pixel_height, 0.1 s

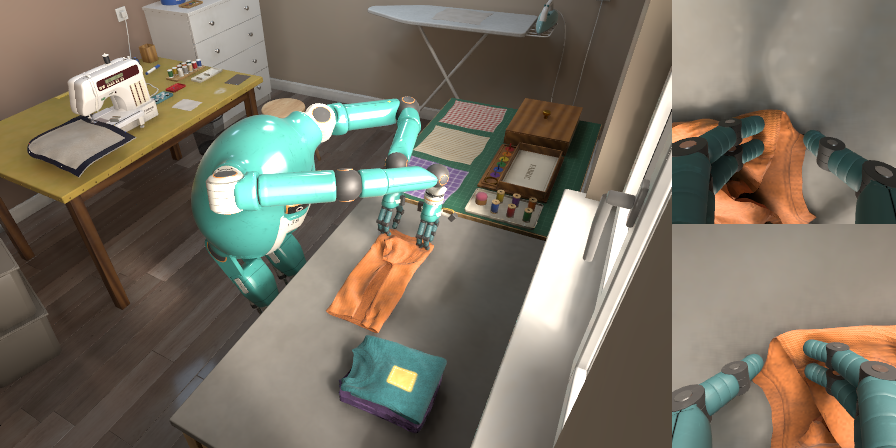R 246 1045 1199, -7 99 -14, -53 -15 -83, 35, tips 0 -27 145, 12 25 147, -12 26 146. L 132 1045 1275, -7 99 -15, 64 16 75, 34, tips 0 26 145, 12 -25 147, -12 -25 146. Base. Camera 1066, -3 62 78, 100 5 0

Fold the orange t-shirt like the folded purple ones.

R426242017498500501475t500516495i500487496m500487497 L389228019499500501467t500480493i500516495m500516495 B500500500
